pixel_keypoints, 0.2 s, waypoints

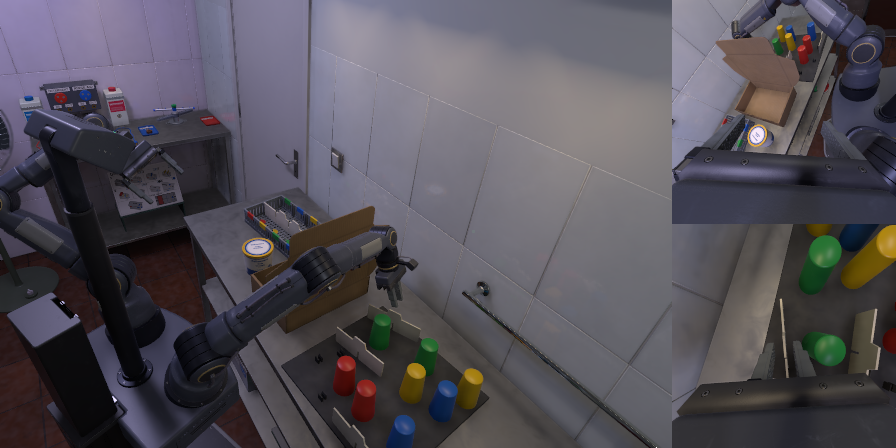R 192 240 1329, 25 89 38, -54 45 -71, 26. L -484 -110 1192, 70 67 26, -54 73 -41, 110. Base. Camera 1982, 6 -82 -57

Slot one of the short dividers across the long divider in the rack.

R551566505 L294396500312465500345417500 B500500500
